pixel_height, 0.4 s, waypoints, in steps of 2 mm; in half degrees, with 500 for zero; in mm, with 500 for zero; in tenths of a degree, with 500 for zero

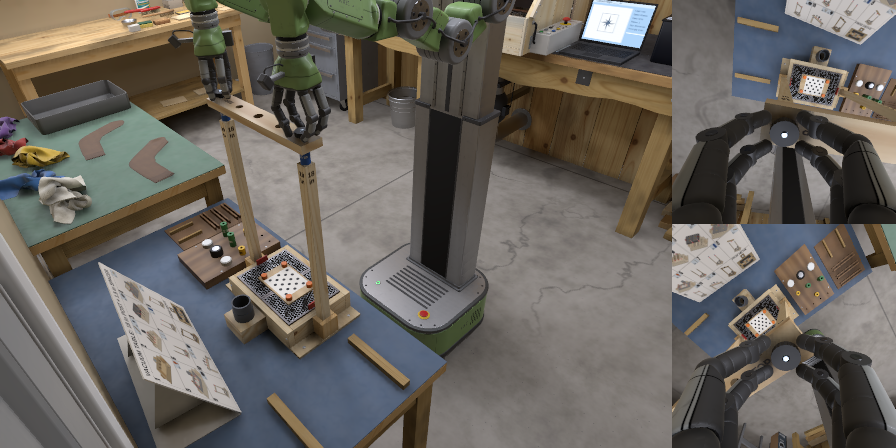R -305 399 1101, 0 100 0, -8 0 100, 26, tips 18 -21 147, 18 21 147, -18 21 147, -18 -21 147. L -92 399 857, 0 100 1, -78 0 63, 25, tips 19 20 147, 18 -21 147, -18 -21 147, -18 21 147. Base. Camera 1663, -4 60 80, 100 6 0

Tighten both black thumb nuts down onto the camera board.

R219090632500499500489t500506500i500494500m500495500r500505500 L301128632500499500490t499494500i500505500m500505500r500495500 B500500500
